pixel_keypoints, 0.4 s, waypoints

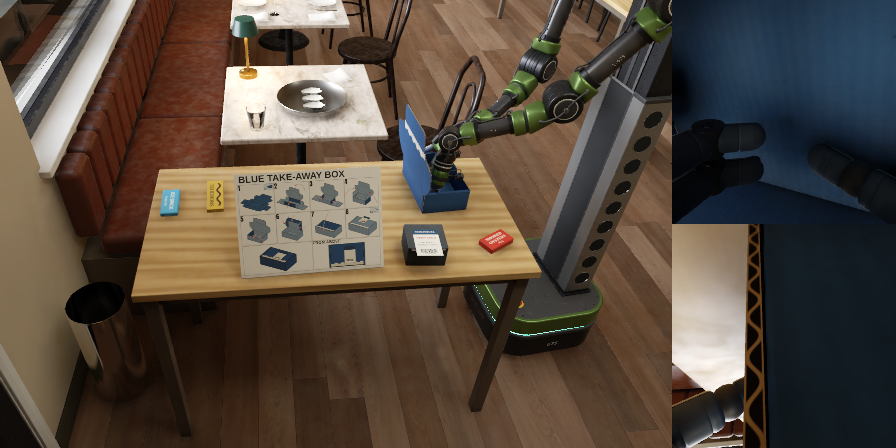R 313 -206 2044, -62 69 37, 23 62 -75, 4, tips 0 -12 128, 12 10 129, -12 9 129. L 322 -116 1944, -16 40 90, -8 91 -42, 25, tips 0 23 131, 12 -19 131, -12 -19 130. Base. Camera 1173, 3 -76 -65

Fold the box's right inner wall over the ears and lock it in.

R606384505583418502584421506t500508496i500498499m500497499 L602425502590460501590440503t500505503i500499499m500498499 B500500500
